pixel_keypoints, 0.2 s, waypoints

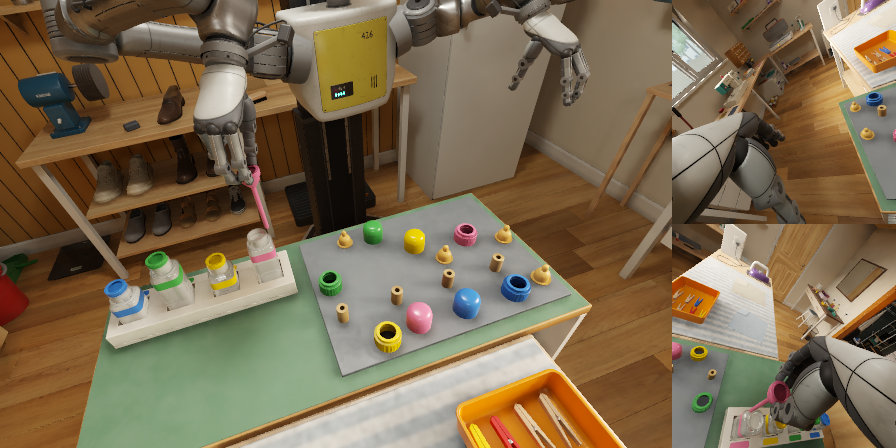R -141 -88 538, 10 74 66, -16 67 -73, 28, tips 15 28 134, 26 72 135, 7 72 135, -11 46 61. L 440 -286 735, 9 74 66, -66 -45 60, 104, tips 9 10 133, 25 -112 135, 7 -113 135, -11 -113 131. Base. Camera 1413, -9 -74 -66

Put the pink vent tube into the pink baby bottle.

R375309519404411507396428529t501513497i499493498m500494498r500500500 L720209500 B500500500
